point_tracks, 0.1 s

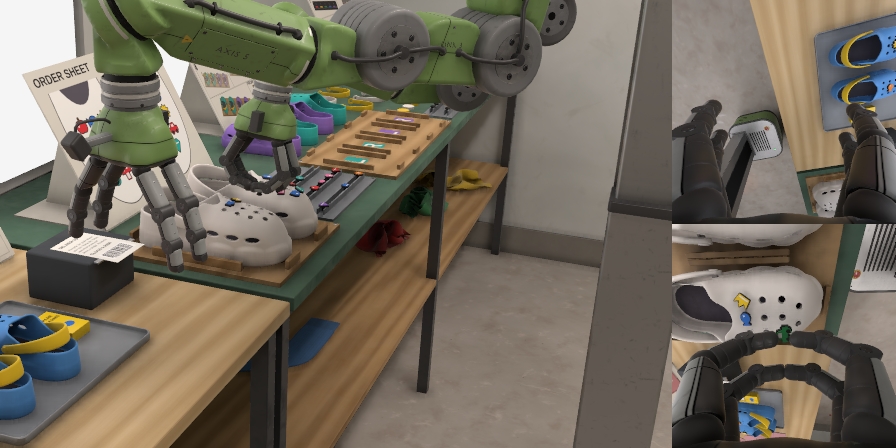R -129 -51 1522, -19 95 26, 93 26 -26, 10, tips 19 -12 131, 18 13 131, -18 7 128, -18 -6 128. L -218 15 1046, -4 93 36, -83 -23 51, 126, tips 18 74 147, 18 -74 147, -18 -74 147, -18 74 147. Base. Camera 626, 4 -93 -36
0: (266.6, 117.1, 1.491)
1: (245.1, 188.7, 1.526)
2: (262.1, 193.3, 1.518)
3: (0.019, -0.012, 0.131)
4: (0.018, 0.013, 0.131)
5: (-0.018, 0.007, 0.128)
6: (-0.018, -0.006, 0.128)
10: (131.1, 130.5, 1.002)
11: (88.3, 221.3, 1.083)
12: (185.5, 253.7, 1.009)
13: (0.018, 0.074, 0.147)
14: (0.018, -0.074, 0.147)
15: (-0.018, -0.074, 0.147)
16: (-0.018, 0.074, 0.147)
base: (0.000, 0.000, 0.000)

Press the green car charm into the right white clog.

0: (266.4, 118.3, 1.492)
1: (247.6, 190.5, 1.525)
2: (259.1, 193.7, 1.520)
3: (0.019, -0.006, 0.127)
4: (0.018, 0.004, 0.126)
5: (-0.018, 0.005, 0.127)
6: (-0.018, -0.004, 0.127)
10: (131.1, 130.7, 1.002)
11: (88.2, 221.5, 1.083)
12: (185.5, 253.9, 1.009)
